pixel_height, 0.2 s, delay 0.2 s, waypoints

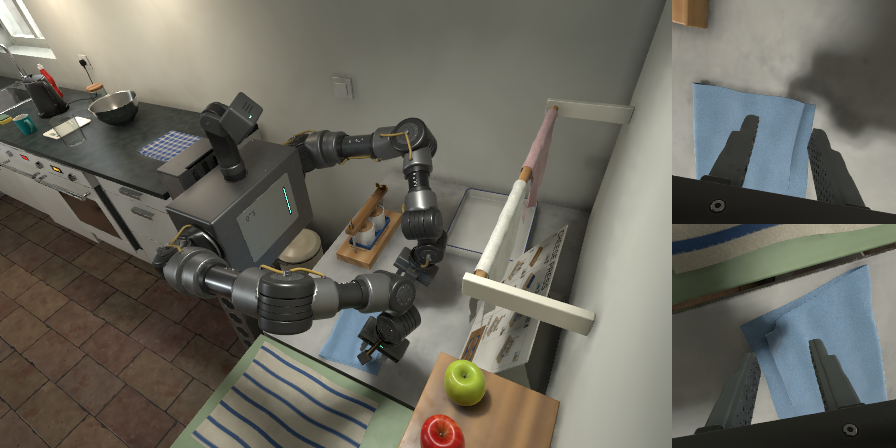R -43 946 560, -34 92 20, -78 -39 48, 43. L 66 947 779, -34 92 21, 78 40 -48, 43. Base. Camera 1026, -10 66 75, 99 14 0

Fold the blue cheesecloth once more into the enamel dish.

R370347099492500487500 L403277100491500487500 B501500500
